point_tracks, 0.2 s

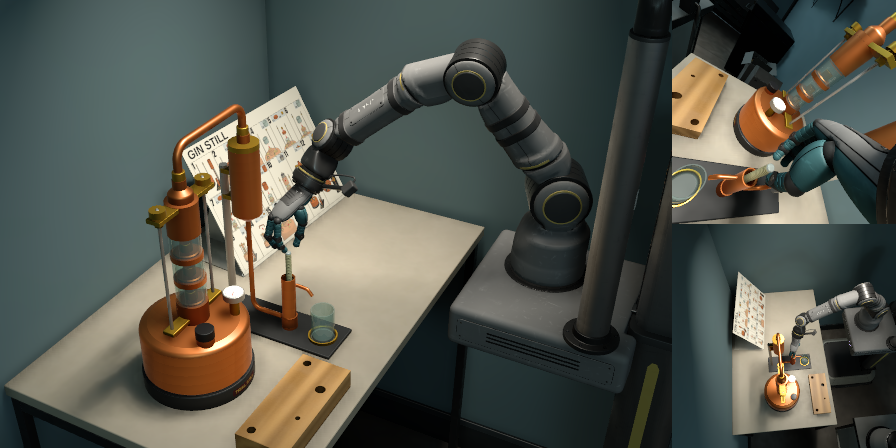R -90 39 1645, 0 85 52, -86 26 -43, 17, tips 12 22 105, 18 50 105, 4 52 105. Base. Camera 1841, 0 -85 -53
0: (285.2, 188.1, 1.582)
1: (295.6, 241.1, 1.653)
2: (278.4, 246.4, 1.637)
3: (0.012, 0.022, 0.105)
4: (0.018, 0.050, 0.105)
5: (0.004, 0.052, 0.105)
base: (0.000, 0.000, 0.000)

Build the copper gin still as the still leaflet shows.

0: (302.8, 169.1, 1.568)
1: (319.6, 221.2, 1.645)
2: (289.1, 230.8, 1.616)
3: (0.013, 0.006, 0.105)
4: (0.018, 0.067, 0.105)
5: (0.004, 0.067, 0.105)
